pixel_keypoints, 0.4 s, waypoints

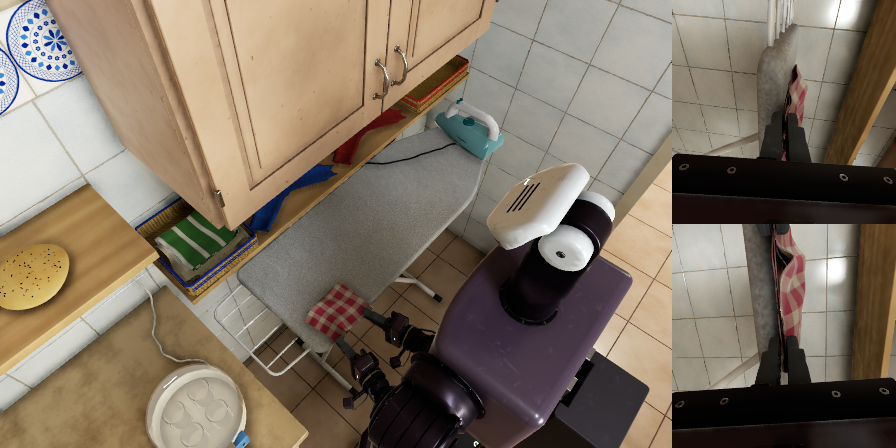R 90 259 1357, -82 -39 43, -11 -63 -77, 7. L 13 330 1309, -60 -58 55, -8 -65 -76, 4. Base. Camera 2140, -2 -58 -81

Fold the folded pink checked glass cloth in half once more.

R569658504533632506533624501 L531723500503673503504677498 B500500500
